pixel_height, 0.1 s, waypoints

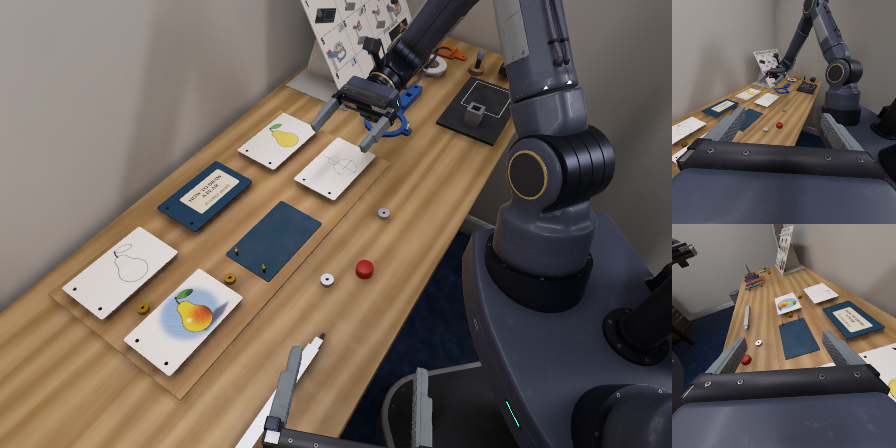R 33 564 678, -59 30 -75, -74 18 65, 110. L 39 431 170, 16 15 98, 99 1 -16, 110. Base. Camera 731, 3 77 63, 100 -4 0

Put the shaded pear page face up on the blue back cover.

R278188108521483479500 L357372299500500500500
